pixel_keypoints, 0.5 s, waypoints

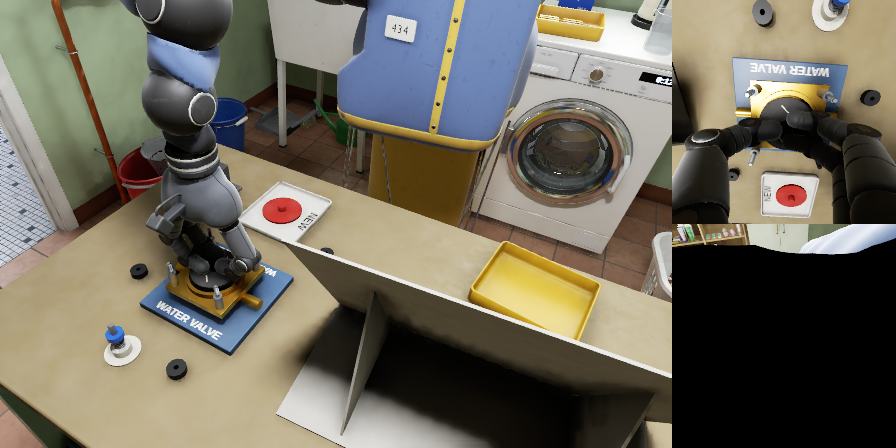R -174 63 663, -3 75 66, -88 -34 34, 2, tips 0 -14 158, 15 12 160, -15 9 159. Camera 552, 3 -75 -66

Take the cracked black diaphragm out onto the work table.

R373413451391522458382516456t500503499i500497499m500499499
